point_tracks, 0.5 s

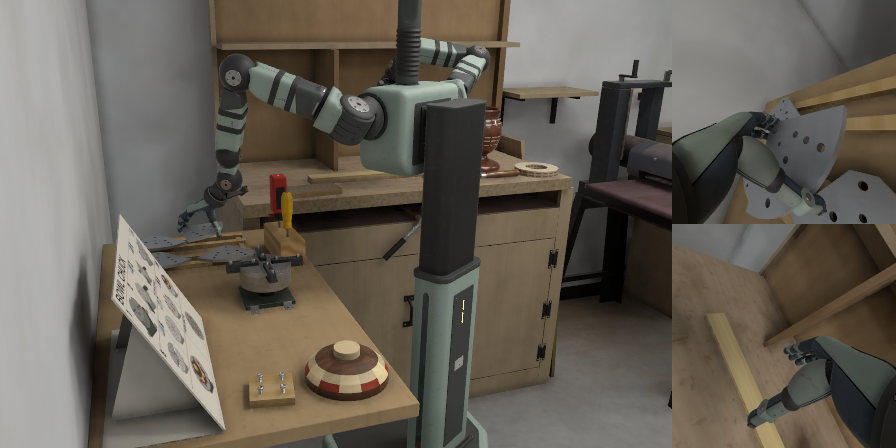R 140 -380 2182, 0 94 33, -63 -25 73, 81, tips 13 -10 103, 18 89 104, 3 90 105, -11 90 102. L -386 23 1772, -8 94 33, 92 20 -33, 81, tips 15 19 98, 18 -98 99, 4 -98 101, -11 -93 100. Base. Camera 654, 1 -95 -32
0: (375.5, 80.1, 2.142)
1: (384.7, 116.8, 2.145)
2: (365.2, 113.2, 2.218)
3: (0.013, -0.010, 0.103)
4: (0.018, 0.089, 0.104)
5: (0.003, 0.090, 0.105)
6: (-0.011, 0.090, 0.102)
10: (200.1, 190.8, 1.732)
11: (214.8, 234.6, 1.755)
12: (184.8, 227.5, 1.788)
13: (0.015, 0.019, 0.098)
14: (0.018, -0.098, 0.099)
15: (0.004, -0.098, 0.101)
16: (-0.011, -0.093, 0.100)
base: (0.000, 0.000, 0.000)

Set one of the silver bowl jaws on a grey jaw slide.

0: (375.6, 80.2, 2.142)
1: (384.8, 116.9, 2.145)
2: (365.3, 113.2, 2.219)
10: (197.3, 189.8, 1.656)
11: (215.1, 233.1, 1.700)
12: (177.3, 232.1, 1.681)
13: (0.011, 0.013, 0.100)
14: (0.018, -0.082, 0.104)
15: (0.003, -0.090, 0.103)
16: (-0.010, -0.088, 0.102)
